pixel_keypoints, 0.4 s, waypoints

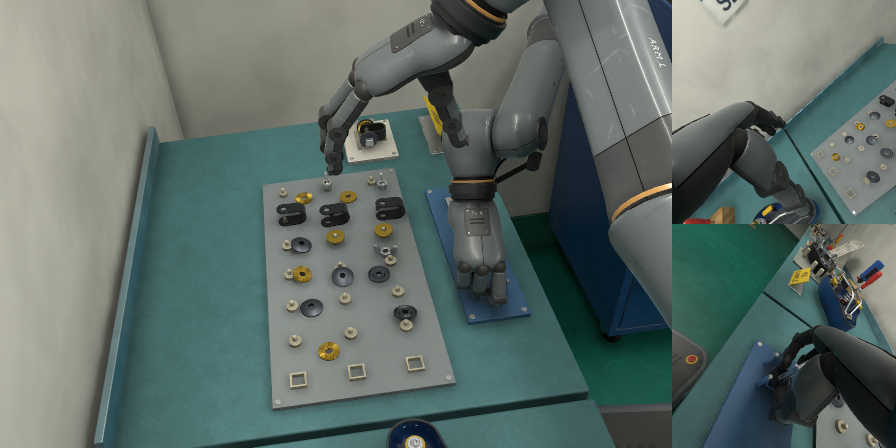R 212 93 988, 7 73 68, -3 68 -73, 15, tips 18 24 108, 26 67 109, 6 45 65, -13 42 58. L 59 -82 665, 9 74 66, 100 -6 -7, 96, tips 17 13 122, 29 -106 123, 6 -107 125, -18 -107 121. Camera 753, -8 -74 -66

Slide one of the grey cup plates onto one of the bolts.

R652505500643580502647611498t500499500i500501500m500500500r500500500 L556200500
